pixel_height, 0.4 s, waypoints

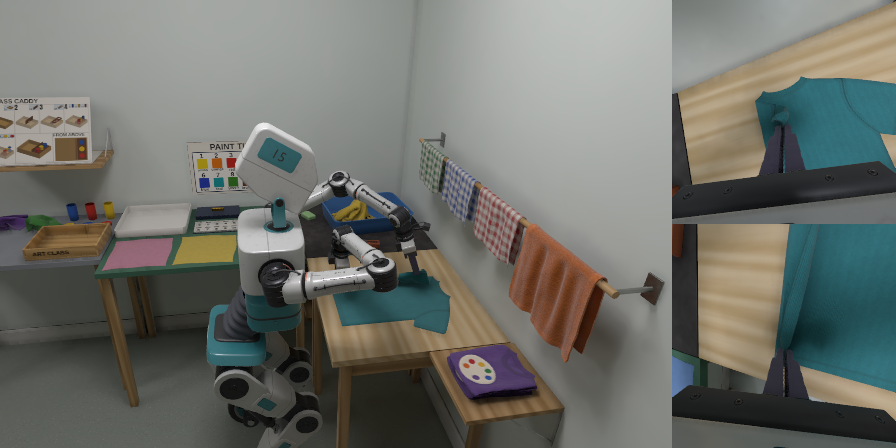R 29 983 1508, -5 95 31, 17 32 -93, 4. L 333 937 1527, 34 93 11, 1 12 -99, 4. Base. Camera 1024, 1 44 90, 100 -2 0

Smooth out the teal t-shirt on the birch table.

R337284034506500502499 L417279062503516499502 B500500500
